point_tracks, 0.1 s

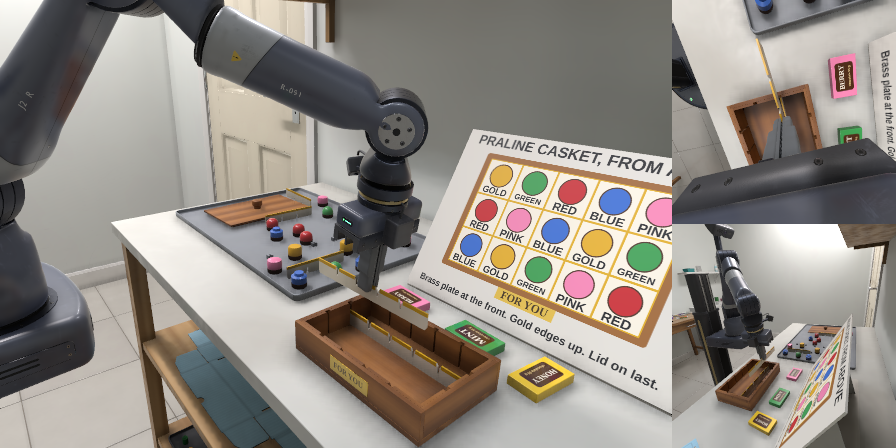R 45 78 654, -11 88 47, 76 -22 61, 1. Base. Camera 393, 1 -94 -34
0: (381.1, 201.4, 0.598)
1: (361.8, 281.5, 0.648)
2: (372.7, 277.1, 0.661)
base: (0.000, 0.000, 0.000)

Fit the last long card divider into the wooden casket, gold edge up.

0: (391.0, 213.5, 0.551)
1: (369.6, 299.1, 0.601)
2: (380.9, 294.3, 0.613)
